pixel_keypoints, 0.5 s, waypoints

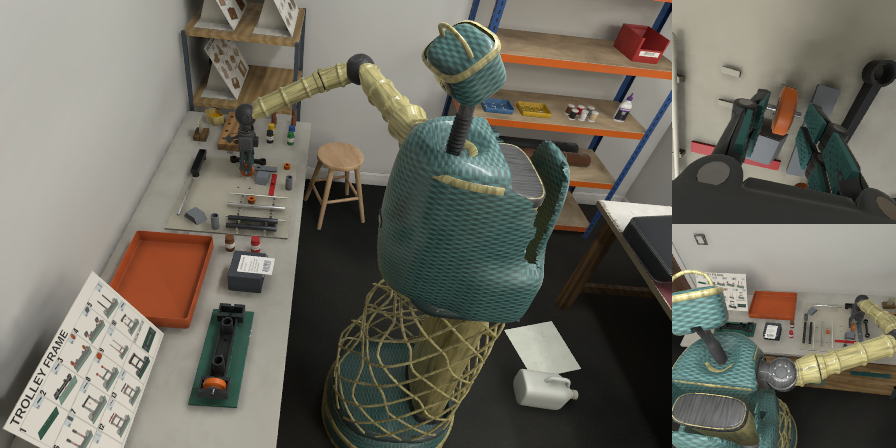R -381 -259 1995, -10 75 65, 2 -66 76, 43. Base. Camera 1223, 10 -75 -65

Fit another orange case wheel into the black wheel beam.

R410374502410417502412403502 B500500500
